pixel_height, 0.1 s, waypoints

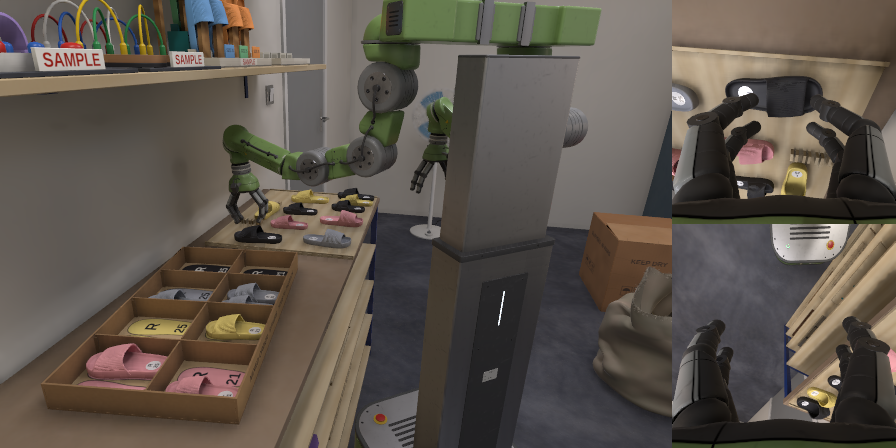R 345 412 1459, 0 100 0, -92 0 -38, 126, tips 18 -74 147, 18 74 147, -18 74 147, -18 -74 147. L -275 489 1332, 11 99 -2, -98 11 16, 57, tips 19 37 147, 18 -36 147, -18 -36 147, -18 37 147. Base. Camera 575, 0 36 93, 100 -1 0

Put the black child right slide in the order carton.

R433185163500500500500 L249218082500500500504t500502500i500499500m500499500r500502500 B500500500
